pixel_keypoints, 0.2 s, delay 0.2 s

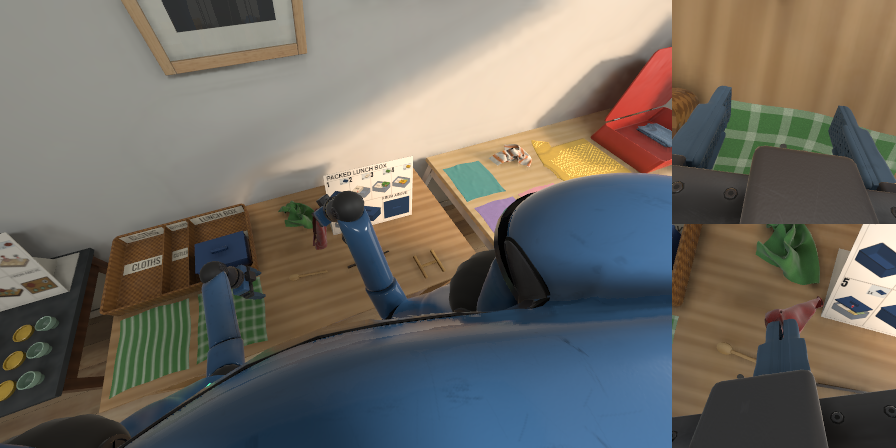R -48 -38 733, -34 1 94, 75 -60 28, 2. L -303 238 879, 32 39 86, 34 80 -49, 85. Base. Camera 1726, 0 -52 -85

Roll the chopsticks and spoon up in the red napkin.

R498477500485482502488480499 L401581500 B500500500
